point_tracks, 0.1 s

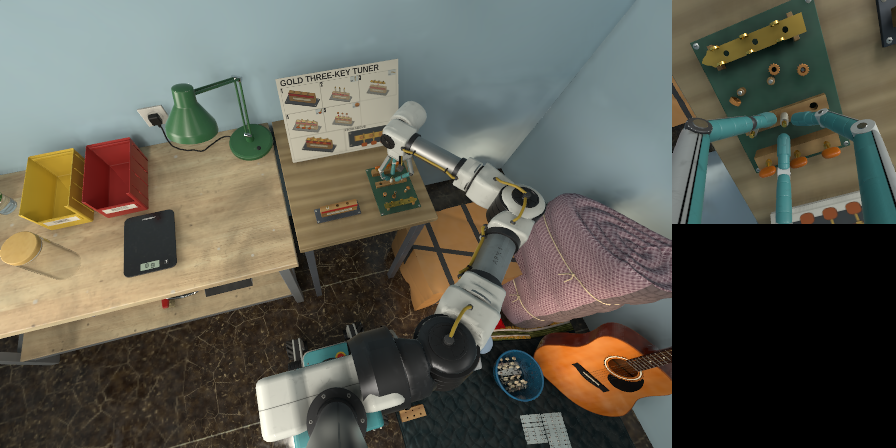R 203 -171 1176, 0 41 91, -81 -53 24, 19, tips 0 -16 200, 14 8 199, -14 8 199. Base. Camera 1050, 0 -41 -91
0: (397.3, 155.2, 1.066)
1: (396.4, 177.9, 1.171)
2: (387.0, 172.5, 1.181)
3: (0.000, -0.016, 0.200)
4: (0.014, 0.008, 0.199)
5: (-0.014, 0.008, 0.199)
base: (0.000, 0.000, 0.000)

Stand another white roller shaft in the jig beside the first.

0: (396.8, 157.3, 1.076)
1: (395.9, 179.7, 1.180)
2: (386.5, 174.2, 1.190)
4: (0.013, 0.007, 0.199)
5: (-0.013, 0.007, 0.199)
